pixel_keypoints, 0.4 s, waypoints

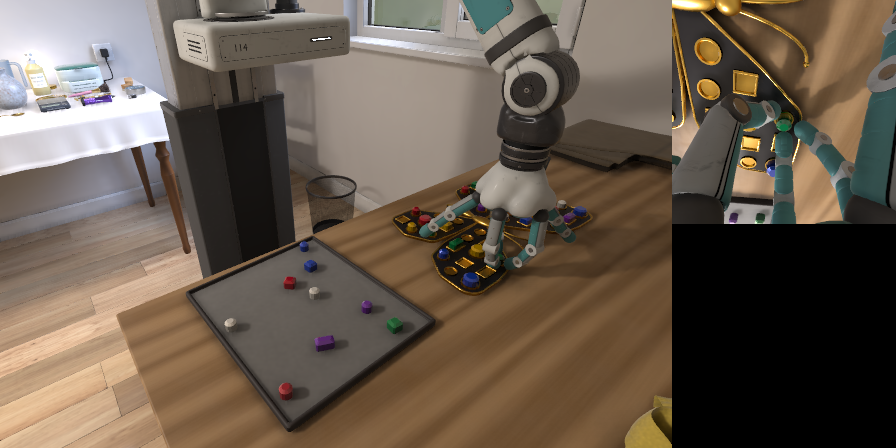R 253 46 614, 2 86 52, -10 51 -85, 21, tips 0 -19 147, 111 -36 131, 11 15 147, -11 15 147, -111 -36 130. Camera 385, -2 -86 -52

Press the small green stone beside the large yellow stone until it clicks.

R681420485662521479667537496t500506499i502500498m496495499r504495499l499500500
